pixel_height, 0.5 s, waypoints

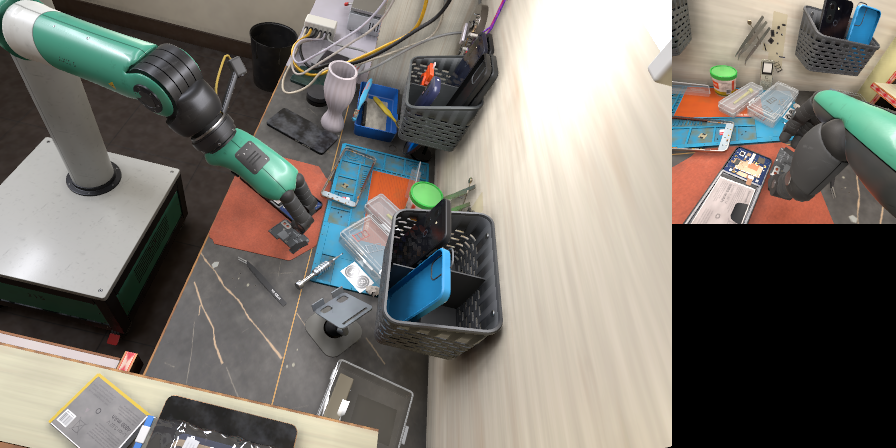R 4 552 459, 25 95 21, 78 -6 -63, 55, tips 22 21 153, 30 95 155, 6 96 154. Camera 617, 13 78 61, 99 -17 0

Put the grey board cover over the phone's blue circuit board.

R287220051511498490500t500500500i500500500m500500500
